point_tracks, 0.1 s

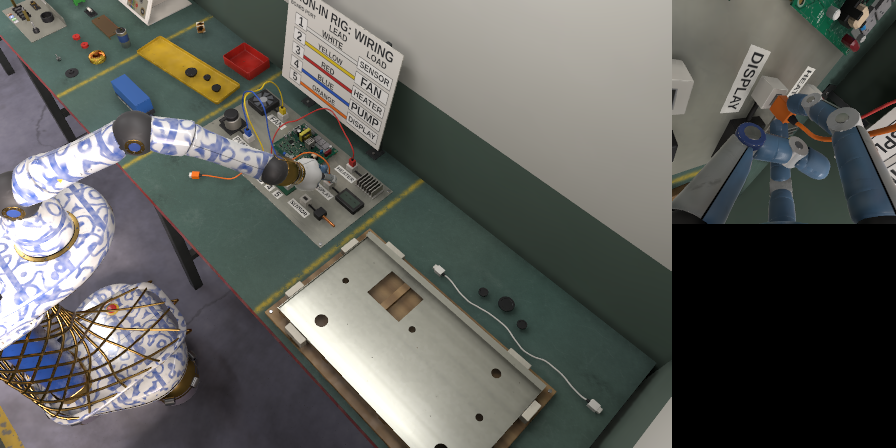R -27 -131 1589, 50 0 86, 50 -81 -29, 23, tips 0 29 102, 14 4 149, -15 3 148. Base. Camera 2118, 0 -56 -83
0: (301.9, 173.2, 1.485)
1: (321.8, 183.0, 1.595)
2: (329.4, 170.2, 1.583)
3: (0.000, 0.029, 0.102)
4: (0.014, 0.004, 0.149)
5: (-0.015, 0.003, 0.148)
base: (0.000, 0.000, 0.000)

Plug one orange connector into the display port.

0: (302.7, 171.2, 1.489)
1: (323.3, 181.2, 1.596)
2: (328.5, 172.8, 1.589)
4: (-0.005, -0.001, 0.140)
5: (0.004, -0.001, 0.140)
